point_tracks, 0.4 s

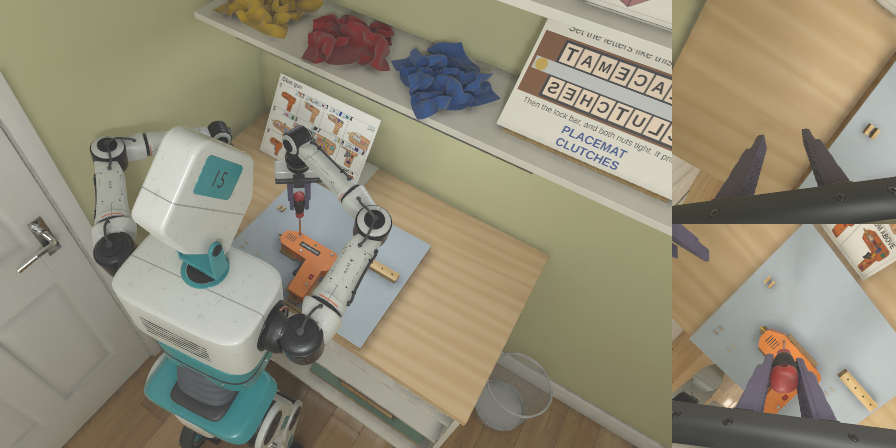R -109 -58 1459, -4 61 79, 100 -4 9, 32. L -351 -105 1636, -4 60 80, 99 -8 11, 55. Base. Camera 1342, 4 -61 -79
0: (297.6, 176.0, 1.364)
1: (289.5, 204.0, 1.457)
2: (307.2, 203.2, 1.461)
10: (224.8, 166.3, 1.541)
11: (241.1, 190.6, 1.640)
12: (218.3, 192.2, 1.632)
base: (0.000, 0.000, 0.000)

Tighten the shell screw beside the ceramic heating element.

0: (297.9, 173.4, 1.355)
1: (291.5, 202.2, 1.447)
2: (305.5, 200.4, 1.454)
10: (224.9, 166.3, 1.541)
11: (241.1, 190.6, 1.641)
12: (218.4, 192.2, 1.632)
